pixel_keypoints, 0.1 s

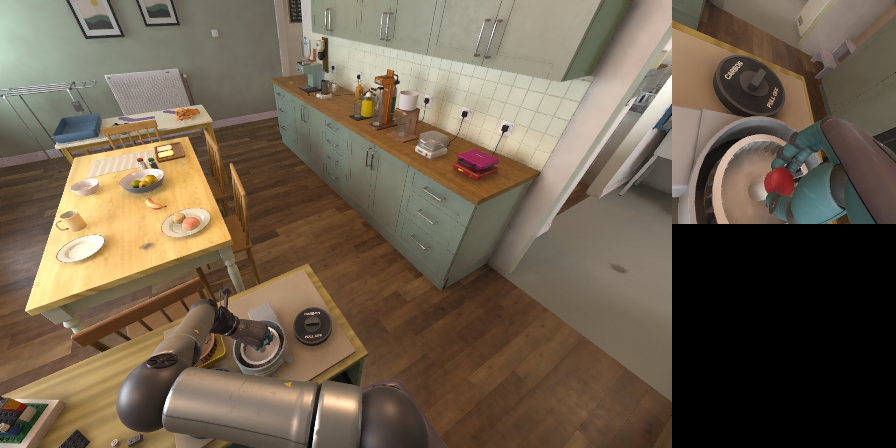R -259 393 896, -1 75 66, 100 -3 4, 21, tips 14 27 124, 23 63 125, 6 64 125, -10 43 56, -22 42 51. Base. Camera 1766, 0 -76 -65

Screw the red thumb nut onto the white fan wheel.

R416645501420670506426675495t504525492i498487496m500490496r500499500l501500500 B500500500
